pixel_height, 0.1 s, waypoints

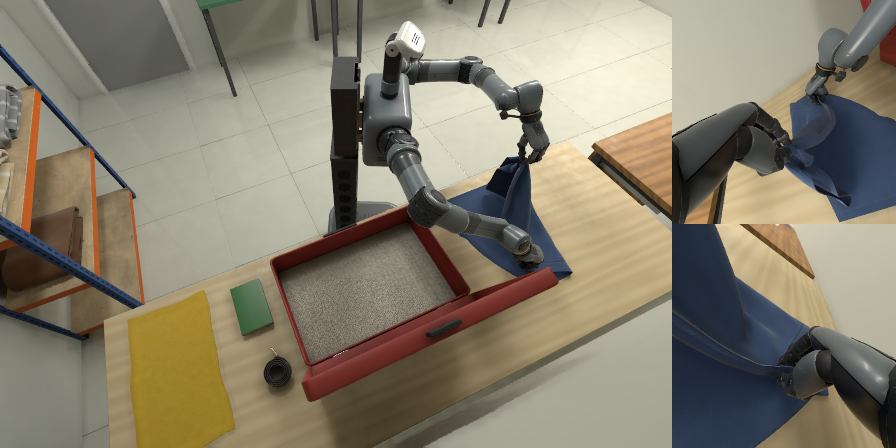R 638 1148 541, -1 100 0, 100 1 0, 0, tips 16 43 122, 24 57 125, 6 57 124, -13 52 121. L 630 911 828, 0 100 0, -49 0 87, 0, tips 18 -45 120, 25 -60 125, 6 -59 125, -13 -53 121. Base. Camera 1172, -3 85 53, 100 4 0

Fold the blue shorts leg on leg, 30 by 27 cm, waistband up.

R519261023500500500500t504526487i498481492m500491496r500500500 L522158261t503477488i498519492m500511495r500500500 B500500500
